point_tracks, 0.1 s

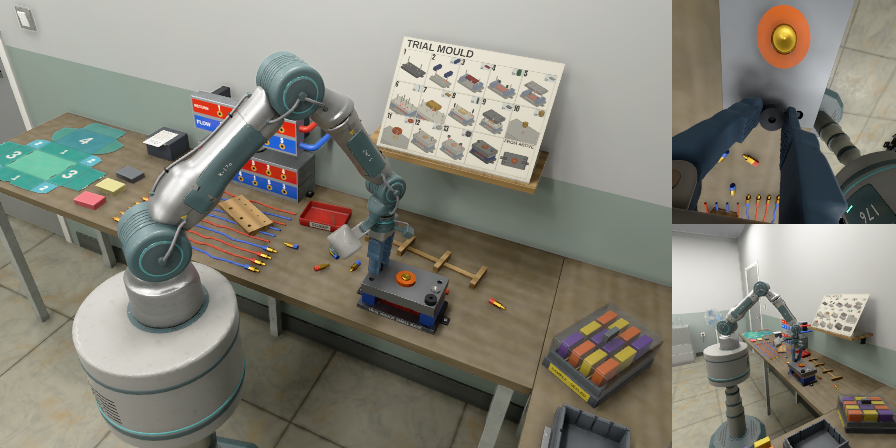R 104 116 1422, -6 84 53, -54 42 -73, 28. Camera 1059, 2 -80 -60
0: (379.0, 229.0, 1.357)
1: (378.6, 262.7, 1.439)
2: (369.8, 271.5, 1.404)

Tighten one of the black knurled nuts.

0: (378.5, 228.7, 1.359)
1: (378.4, 263.9, 1.435)
2: (366.1, 267.3, 1.418)
